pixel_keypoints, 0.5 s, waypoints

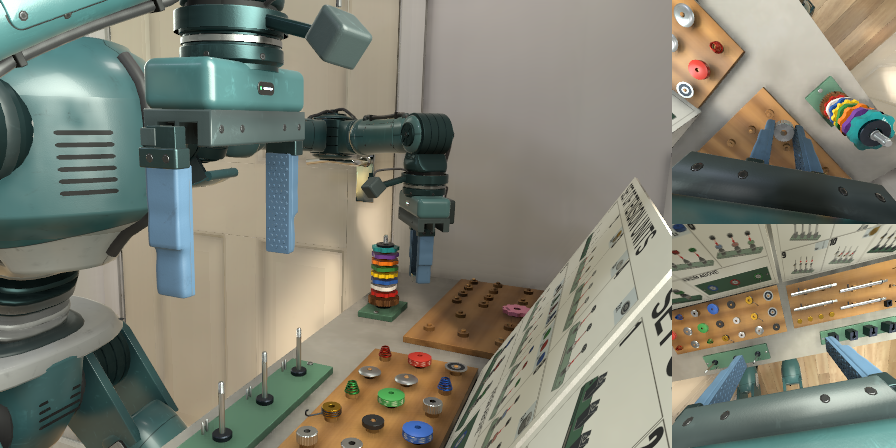R -67 19 380, -2 98 19, -41 16 -90, 110. L 128 74 873, -2 98 19, -14 -19 97, 26. Base. Camera 326, 2 -98 -19

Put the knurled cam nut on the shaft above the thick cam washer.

R396264500 L558367558545476542563480574 B500500500
